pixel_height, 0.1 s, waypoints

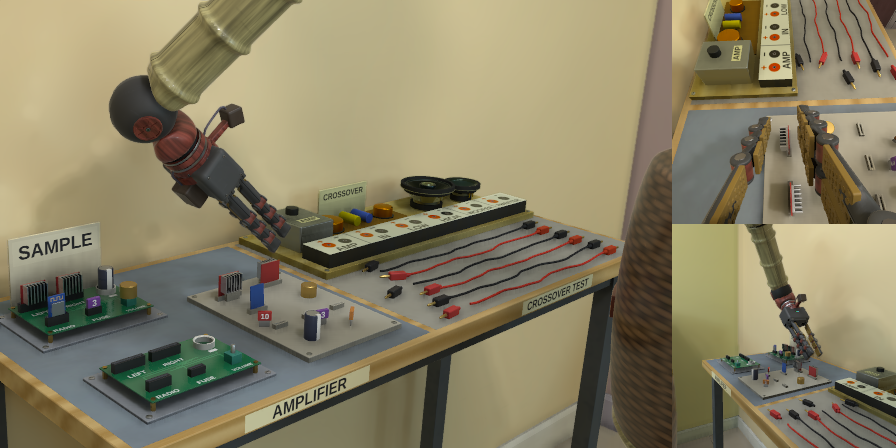R -81 413 1273, 51 69 51, 71 0 -70, 32. Camera 509, 2 30 95, 100 -6 0

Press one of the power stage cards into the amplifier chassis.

R263227097
